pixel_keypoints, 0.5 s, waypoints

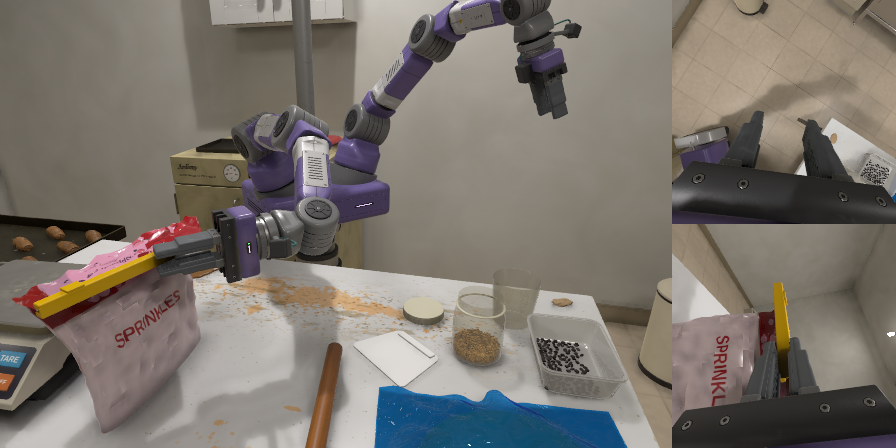R -227 47 586, -87 20 -46, -2 -93 -36, 16. L 456 -242 933, 40 84 36, 9 36 -93, 47. Camera 457, -3 -93 -36

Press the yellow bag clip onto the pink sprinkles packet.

R418522498335562492333542501 L700246500
